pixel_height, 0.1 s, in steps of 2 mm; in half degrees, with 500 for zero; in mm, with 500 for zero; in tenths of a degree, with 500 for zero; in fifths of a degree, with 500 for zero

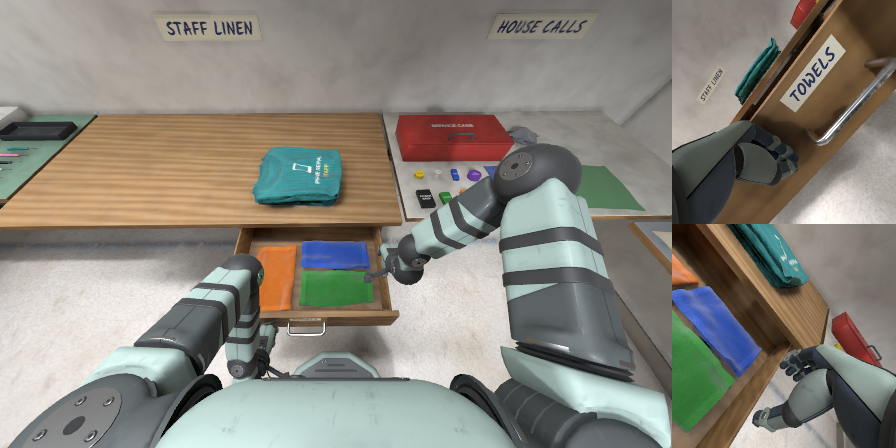R 148 665 311, 0 100 0, -2 0 100, 61, tips 12 2 105, 18 76 106, 4 76 105, -11 76 102. L -200 815 137, 0 95 31, 1 31 -95, 0, tips 12 -36 104, 18 -43 105, 3 -41 105, -10 -42 102. Base. Head 0 55. Camera 1516, 0 82 57, 100 0 0

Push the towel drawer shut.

R382263426500500500501t500500500i500500500m500500500r500500500 L274329351502500500500t501497499i499503499m500501500r500500500 B500500500 E500499
